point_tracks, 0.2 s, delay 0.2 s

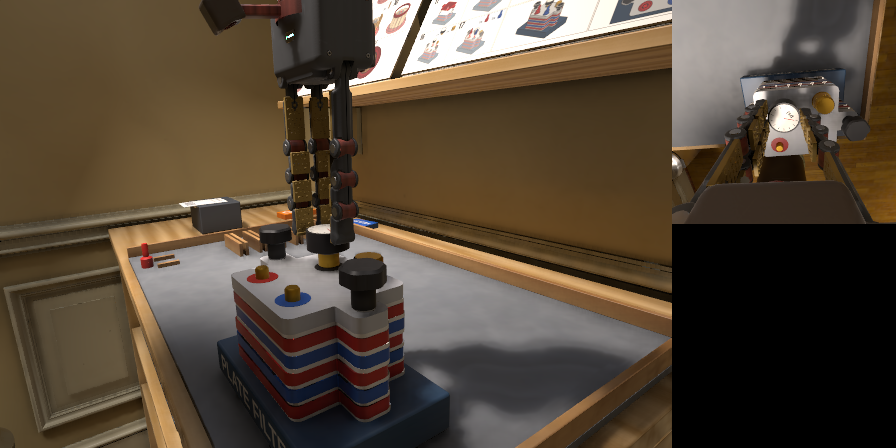R -8 -8 372, 4 97 23, 50 18 -85, 38. Camera 252, -4 -97 -23
0: (320.0, 75.7, 0.345)
1: (312.0, 209.5, 0.397)
2: (342.9, 219.5, 0.348)

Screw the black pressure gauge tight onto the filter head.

0: (319.4, 75.0, 0.344)
1: (338.5, 208.5, 0.394)
2: (310.8, 220.5, 0.347)
